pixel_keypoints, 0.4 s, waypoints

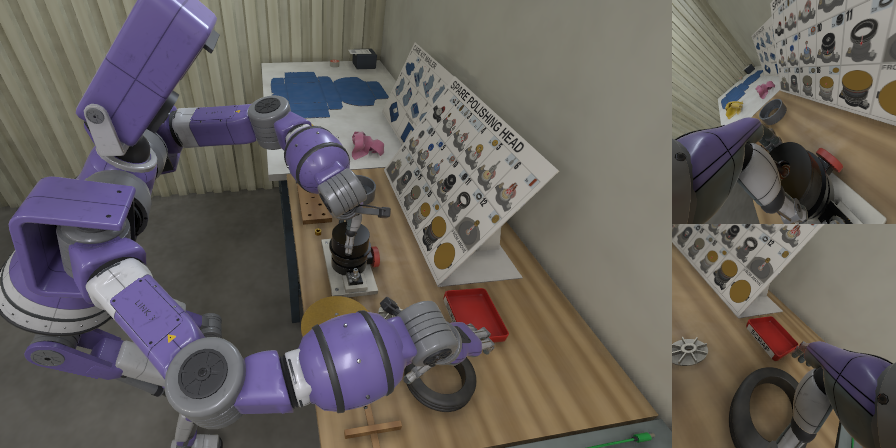R 198 256 710, -5 74 67, 87 -30 40, 96, tips 15 -35 108, 21 128 108, 4 129 110, -12 129 106. L 34 27 892, -3 76 65, -14 64 -76, 80, tips 16 0 125, 21 -95 126, 4 -95 125, -13 -90 121. Base. Camera 703, 3 -76 -65

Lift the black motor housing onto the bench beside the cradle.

R621649500t500500500i500500500m500500500r500500500 L519414447504498462525469441t501471499i500519501m500508500r500500500
